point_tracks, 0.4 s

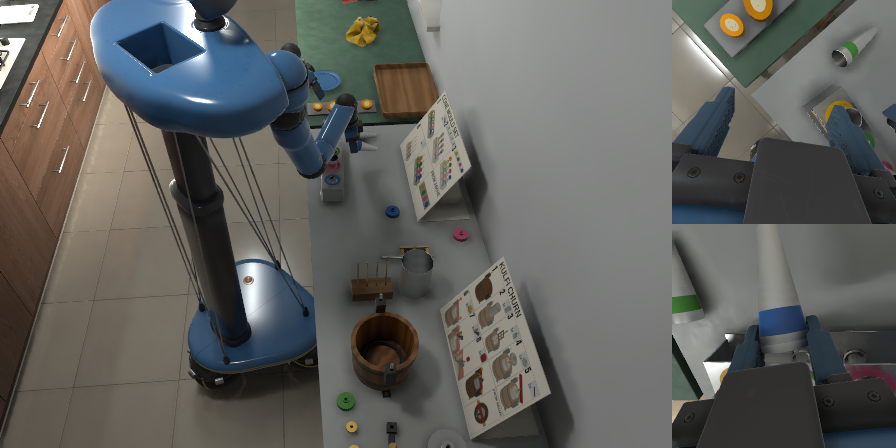R 67 -306 2262, 13 54 83, 10 82 -56, 44. L -94 -521 2275, 31 38 87, 69 54 -48, 94. Base. Camera 1587, 0 -66 -75
0: (348.7, 122.7, 2.163)
1: (351.3, 137.8, 2.280)
2: (353.3, 150.2, 2.244)
10: (299.8, 70.5, 2.170)
11: (320.8, 95.6, 2.248)
12: (301.1, 83.0, 2.302)
base: (0.000, 0.000, 0.000)

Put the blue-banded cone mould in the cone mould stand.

0: (352.3, 118.4, 2.107)
1: (349.8, 133.4, 2.224)
2: (348.5, 144.1, 2.199)
10: (299.7, 70.4, 2.170)
11: (320.8, 95.6, 2.247)
12: (301.1, 82.9, 2.302)
